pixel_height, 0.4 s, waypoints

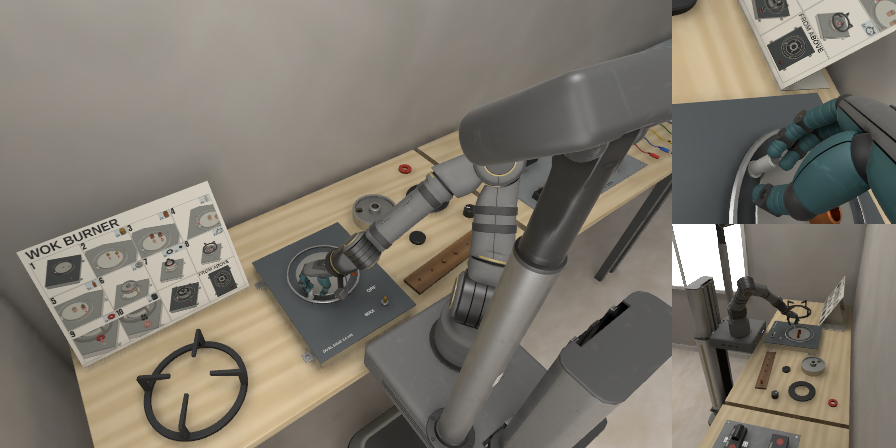R -55 852 628, -2 100 1, -90 -3 44, 22, tips 12 21 104, 20 55 104, 5 56 104. Base. Camera 938, 0 71 71, 100 1 0

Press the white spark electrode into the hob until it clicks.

R315285102499500498504t500500500i500504503m501503502 B500500500
